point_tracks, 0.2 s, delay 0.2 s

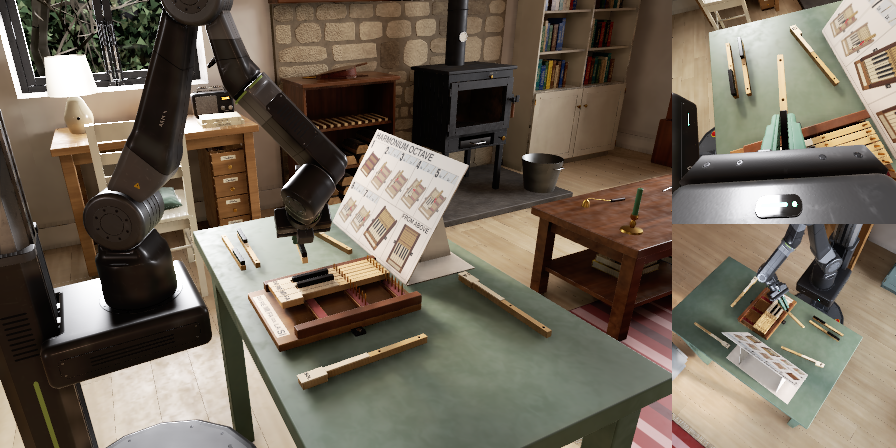R -80 30 1110, -12 39 91, 98 -12 18, 10. Base. Camera 581, -3 -92 -39
0: (302.3, 214.5, 1.000)
1: (292.2, 237.4, 1.107)
2: (305.5, 235.6, 1.113)
base: (0.000, 0.000, 0.000)

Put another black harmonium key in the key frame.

0: (295.9, 220.9, 0.972)
1: (306.8, 242.0, 1.083)
2: (315.7, 242.6, 1.078)
